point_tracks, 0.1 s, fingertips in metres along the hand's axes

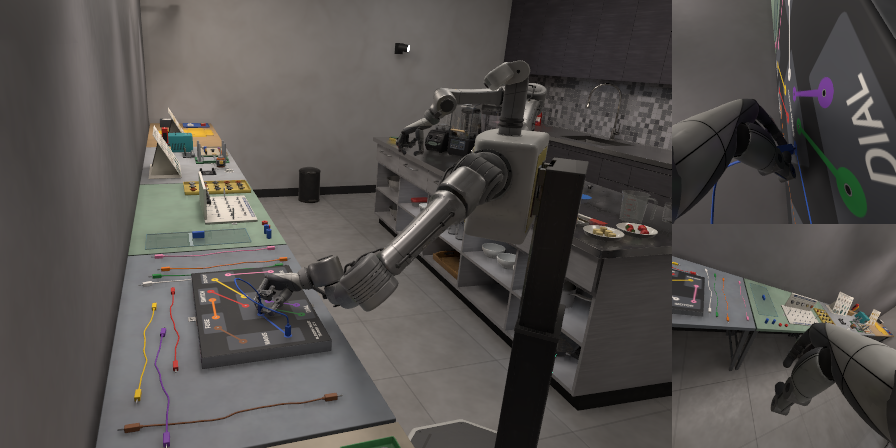R 286 -269 1955, -7 97 25, -92 -16 35, 14, tips 16 29 122, 18 72 124, 7 47 80, -11 43 72. L -220 249 1458, -61 72 -33, 74 37 -56, 0, tips 18 -39 121, 19 -62 123, 7 -49 67, -11 -47 60. Base. Camera 759, 4 -95 -32
0: (412.3, 122.0, 1.924)
1: (413.3, 154.0, 1.949)
2: (404.6, 153.0, 1.961)
3 thumb: (0.016, 0.029, 0.122)
4 index: (0.018, 0.072, 0.124)
5 middle: (0.007, 0.047, 0.080)
6 ring: (-0.011, 0.043, 0.072)
10: (285.5, 277.8, 1.497)
11: (261.0, 310.7, 1.452)
12: (256.4, 307.4, 1.463)
13 thumb: (0.018, -0.039, 0.121)
14 index: (0.019, -0.062, 0.123)
15 middle: (0.007, -0.049, 0.067)
16 ring: (-0.011, -0.047, 0.060)
base: (0.000, 0.000, 0.000)

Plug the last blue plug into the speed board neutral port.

0: (412.0, 122.0, 1.924)
1: (413.1, 153.9, 1.948)
2: (404.4, 153.0, 1.960)
6 ring: (-0.011, 0.043, 0.071)
10: (284.9, 281.2, 1.497)
11: (260.5, 314.3, 1.452)
12: (256.0, 311.1, 1.463)
13 thumb: (0.022, -0.072, 0.105)
14 index: (0.027, -0.032, 0.101)
